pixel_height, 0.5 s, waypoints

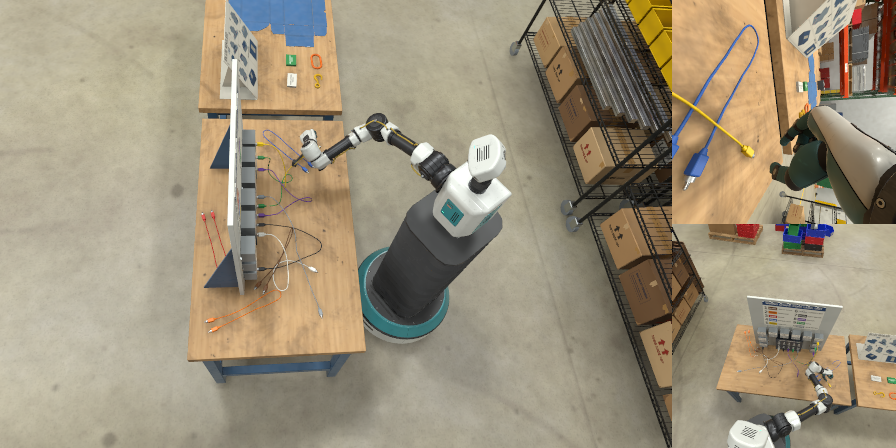R 115 1866 1387, 47 79 40, -58 -6 81, 16, tips 15 25 124, 15 69 126, 6 44 74, -10 40 66, -22 39 60. Base. Camera 1968, 11 88 45, 99 -12 0

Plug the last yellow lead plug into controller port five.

R314142073501496487501t500500500i500500500m500500500r500500500l500500500 B500500500
